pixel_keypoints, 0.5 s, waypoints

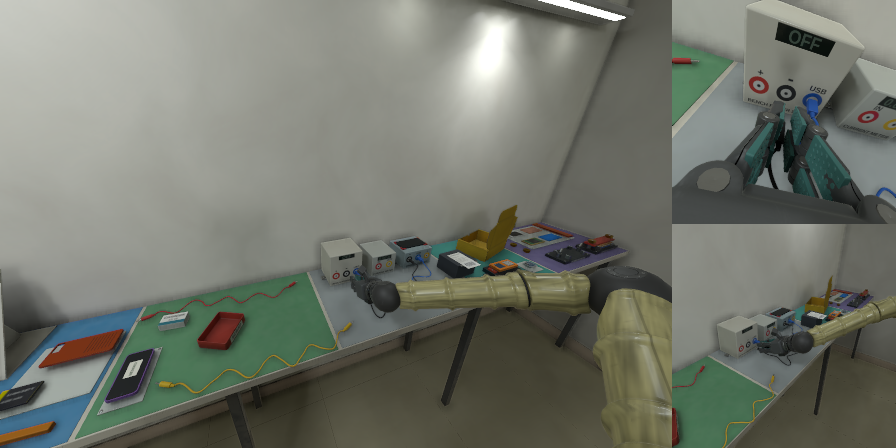R 79 228 879, -30 7 95, 94 -14 31, 11. Camera 637, 0 -92 -40

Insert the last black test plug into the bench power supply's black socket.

R525585542512577541517576535
